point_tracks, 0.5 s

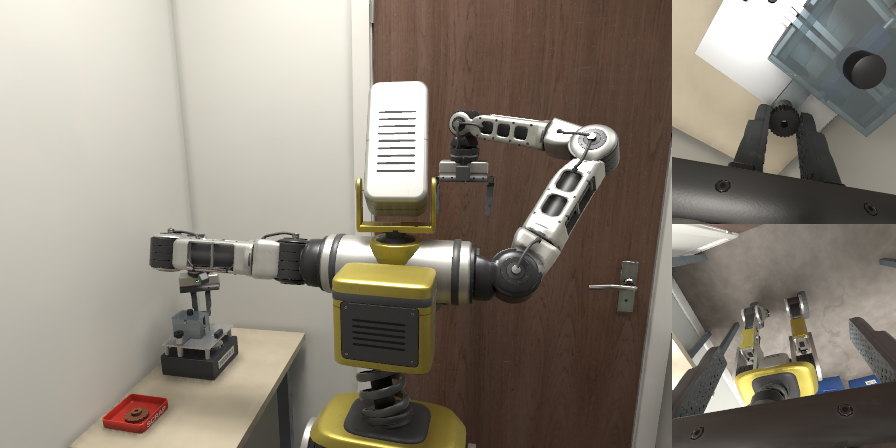R 308 -33 1175, 2 97 23, 96 4 -29, 110. L -399 263 1437, 2 97 23, -98 7 -19, 24. Base. Camera 707, -2 -97 -23
0: (463.0, 160.1, 1.148)
1: (434.1, 208.4, 1.194)
2: (489.0, 210.4, 1.156)
10: (198.0, 272.9, 1.410)
11: (193.9, 311.8, 1.433)
12: (209.2, 310.2, 1.441)
base: (0.000, 0.000, 0.000)

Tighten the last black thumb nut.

10: (198.0, 272.9, 1.410)
11: (191.3, 312.0, 1.431)
12: (211.8, 309.9, 1.443)
